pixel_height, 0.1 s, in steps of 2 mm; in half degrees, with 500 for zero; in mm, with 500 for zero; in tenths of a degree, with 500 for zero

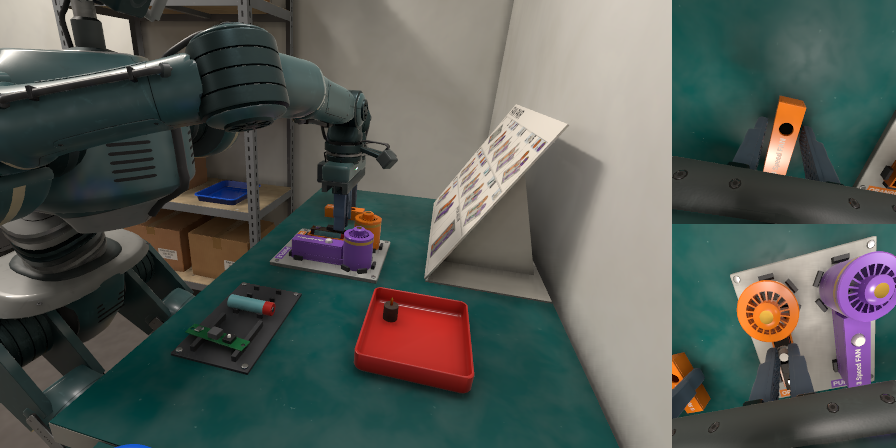R 20 263 663, 0 100 0, -27 0 -96, 12. L 42 295 820, 1 100 -1, -27 0 -96, 38. Base. Camera 1114, 1 37 93, 100 -4 0

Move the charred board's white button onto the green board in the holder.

R340221426500500500498 L348209410500500500502 B500500500
